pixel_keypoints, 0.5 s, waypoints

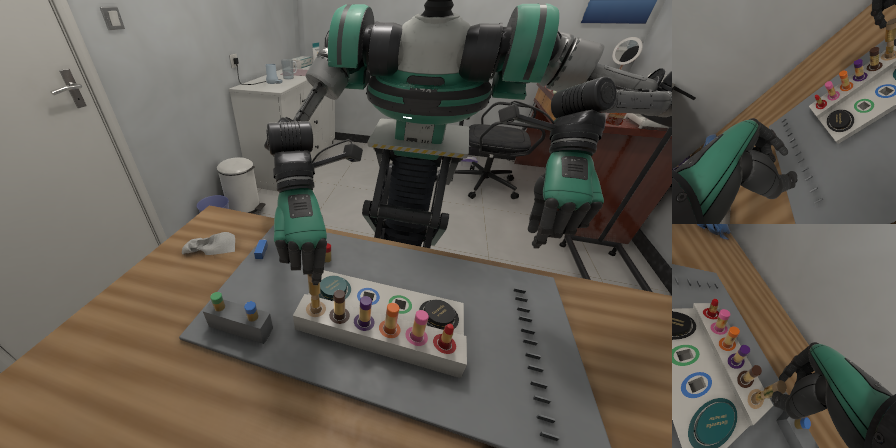R -37 79 510, 1 84 54, 20 52 -83, 7, tips 15 32 124, 15 63 126, 7 44 65, -10 42 58, -21 41 53. L 344 16 523, 0 80 60, 31 -57 76, 15, tips 15 -26 125, 16 -68 126, 6 -43 74, -10 -40 66, -21 -39 60. Base. Camera 1292, 0 -81 -59

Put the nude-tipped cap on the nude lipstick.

R475502542478582531479594543t500504499i501495499m500500501r500499501l500500500 Lt500500500i500500500m500500500r500500499l500500500 B500500500
